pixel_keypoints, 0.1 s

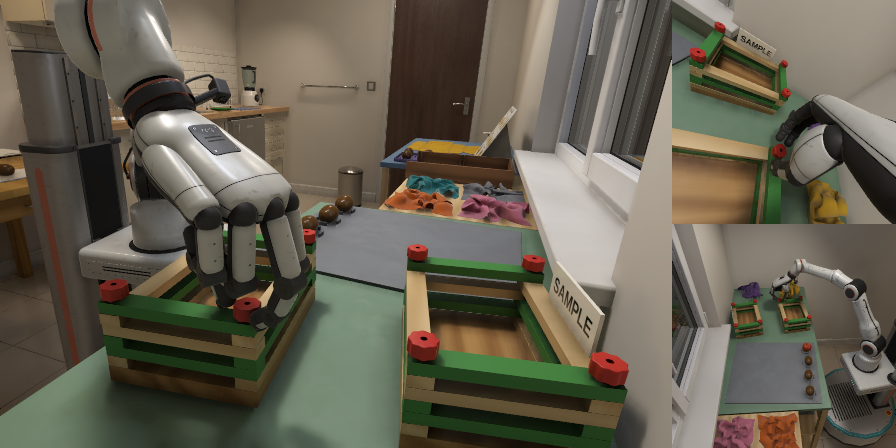R -93 78 434, -4 95 32, 85 20 -48, 36, tips 21 38 176, 33 95 178, 9 95 178, -14 58 94, -31 55 84. Base. Camera 347, 4 -95 -32

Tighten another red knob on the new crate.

R406443500392600497429620502t500502500i500497500m500496500r500500500l501500499 B500500500
